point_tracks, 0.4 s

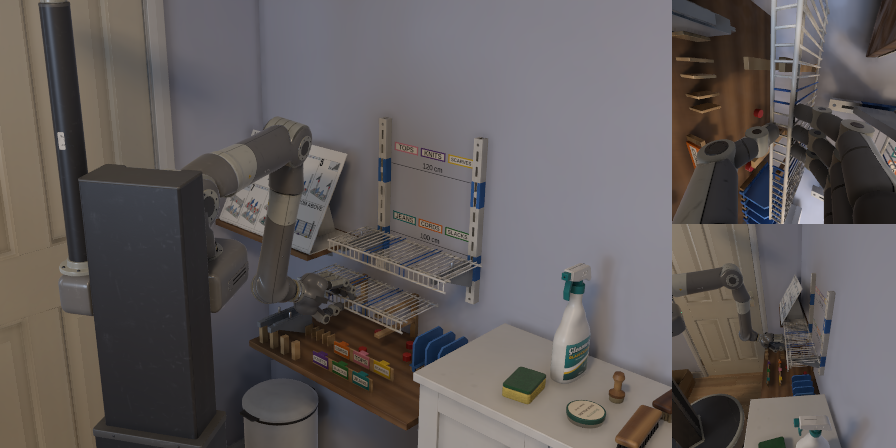R 12 211 2332, 65 19 74, 31 -95 -2, 15, tips 0 -19 173, 30 20 177, 0 20 176, -30 20 177. Base. Camera 1131, 0 -94 -34
0: (310.3, 293.3, 2.244)
1: (337.3, 304.9, 2.332)
2: (341.1, 293.0, 2.332)
3: (0.000, -0.019, 0.173)
4: (0.030, 0.020, 0.177)
5: (0.000, 0.020, 0.176)
6: (-0.030, 0.020, 0.177)
base: (0.000, 0.000, 0.000)

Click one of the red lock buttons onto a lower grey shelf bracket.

0: (311.7, 294.0, 2.248)
1: (339.3, 302.7, 2.337)
2: (341.5, 295.8, 2.337)
3: (0.000, 0.014, 0.154)
4: (0.030, 0.000, 0.168)
5: (0.000, 0.002, 0.169)
6: (-0.030, 0.002, 0.169)
